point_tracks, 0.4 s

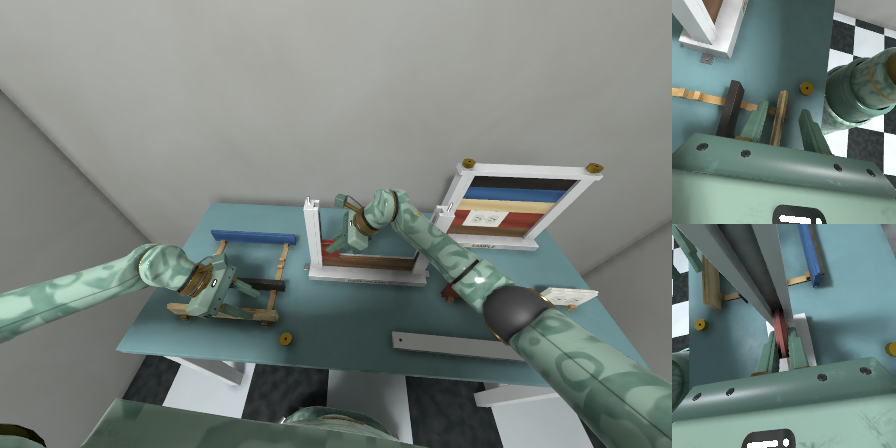R -13 60 627, -64 48 60, 7 -74 67, 13. L -205 192 538, 64 55 54, -7 74 -67, 44. Base. Camera 624, 0 -68 -74
0: (360.9, 224.2, 0.556)
1: (329.8, 249.4, 0.616)
2: (330.8, 239.9, 0.638)
10: (201.7, 282.6, 0.474)
11: (245.0, 316.7, 0.516)
12: (253.8, 290.5, 0.560)
base: (0.000, 0.000, 0.000)

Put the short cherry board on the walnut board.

0: (360.8, 224.3, 0.558)
1: (329.6, 253.1, 0.610)
2: (331.2, 237.0, 0.648)
10: (201.9, 282.6, 0.474)
11: (245.1, 316.7, 0.516)
12: (253.9, 290.4, 0.560)
